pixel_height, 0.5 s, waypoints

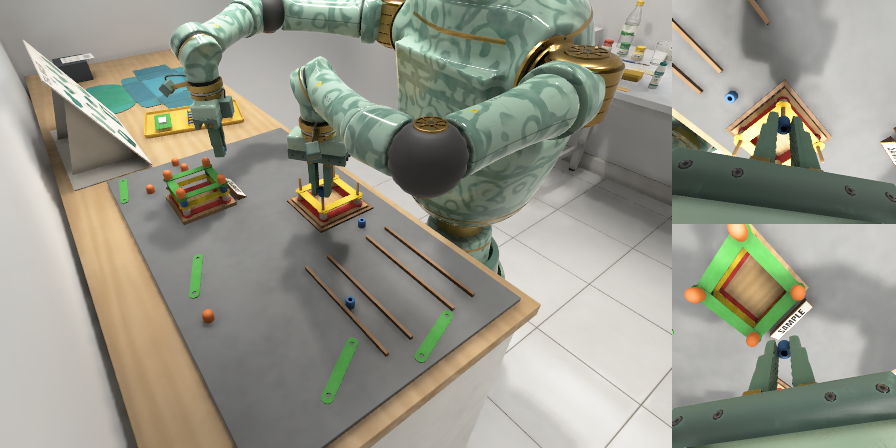R -264 422 792, 1 100 1, -4 -1 100, 15. L -39 452 670, -1 100 0, -95 -1 30, 15. Base. Camera 550, -1 63 78, 100 2 0

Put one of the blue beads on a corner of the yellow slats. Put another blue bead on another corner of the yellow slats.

R219148128500500500494 L321203063500500500494 B500500500
